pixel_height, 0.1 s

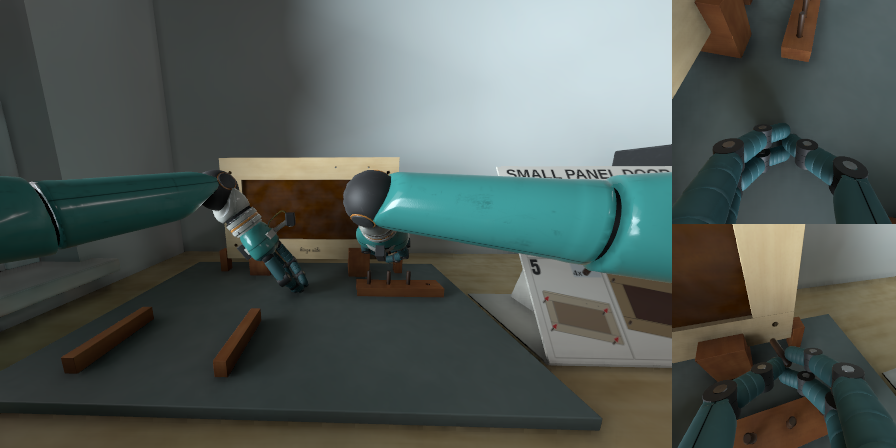R 113 152 472, 29 56 77, 95 -8 -30, 0, tips 0 -7 145, 12 9 146, -12 2 144. L -78 202 427, 57 81 9, 14 2 -99, 0, tips 0 7 144, 12 -2 146, -12 -1 142. Base. Head 3 10. Camera 236, 0 18 98, 100 0 0

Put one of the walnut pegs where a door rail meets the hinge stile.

R385253082509512511501t500508496i500488495m500498499 L296291019498500501500t500500500i500500500m500497503 B500500500 E500500
